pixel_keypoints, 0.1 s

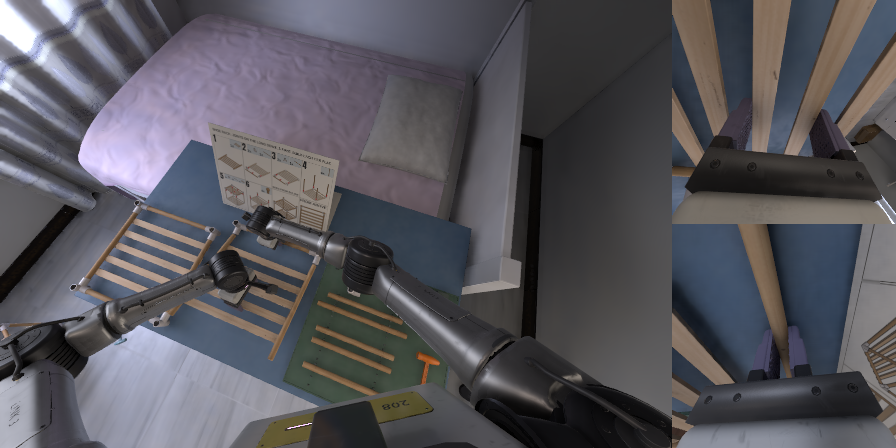R -209 56 805, 0 36 93, 35 -88 34, 14. L -282 217 688, -10 61 79, -34 73 -60, 70. Base. Camera 785, 0 -36 -93

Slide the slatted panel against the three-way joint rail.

R432505500440525503442518497 L399578505401620509416585500 B500500500
